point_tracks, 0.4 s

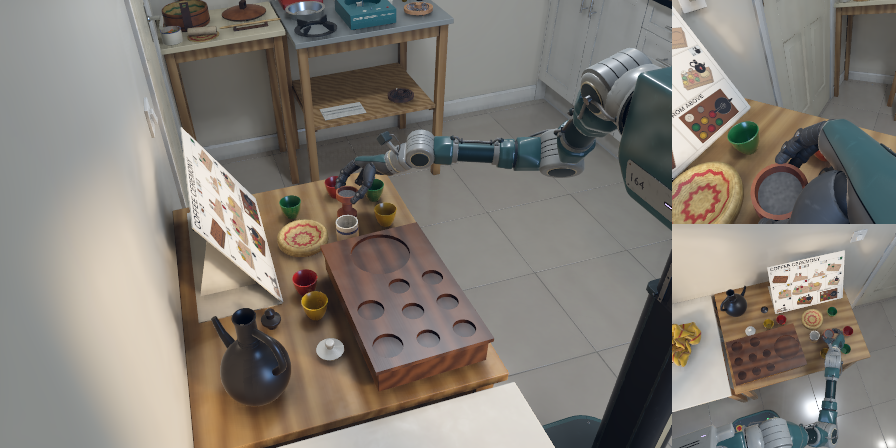R 30 -82 1525, -57 80 19, -49 -52 70, 52, tips 14 12 124, 23 79 126, 6 80 126, -10 40 59, -21 40 53. Base. Camera 1836, -6 -78 -63
0: (374.0, 152.5, 1.502)
1: (353.8, 198.0, 1.499)
2: (339.6, 184.4, 1.550)
3: (0.014, 0.012, 0.124)
4: (0.023, 0.079, 0.126)
5: (0.006, 0.080, 0.126)
6: (-0.010, 0.040, 0.059)
7: (-0.021, 0.040, 0.053)
base: (0.000, 0.000, 0.000)

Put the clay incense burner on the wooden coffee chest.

0: (375.5, 127.3, 1.426)
1: (353.0, 173.8, 1.429)
2: (341.2, 163.5, 1.468)
3: (0.016, 0.025, 0.123)
4: (0.024, 0.075, 0.125)
5: (0.006, 0.072, 0.124)
6: (-0.010, 0.041, 0.057)
7: (-0.021, 0.041, 0.051)
